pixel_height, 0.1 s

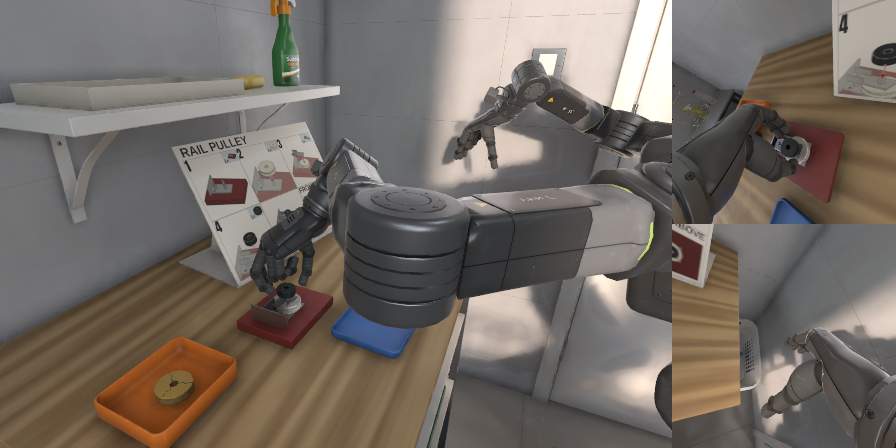R 365 234 992, 0 100 0, -52 0 86, 96, tips 15 -12 123, 21 106 124, 4 106 125, -13 107 122, -28 104 102. L -83 347 567, 0 100 1, 95 0 32, 42, tips 15 -18 124, 23 -75 125, 6 -75 125, -10 -40 66, -21 -39 59. Base. Camera 419, 0 39 92, 100 0 0

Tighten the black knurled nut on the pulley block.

R474159184500500500500 L285281072499433499501t500500500i500500500m500500500r500500500l500500500 B500500500
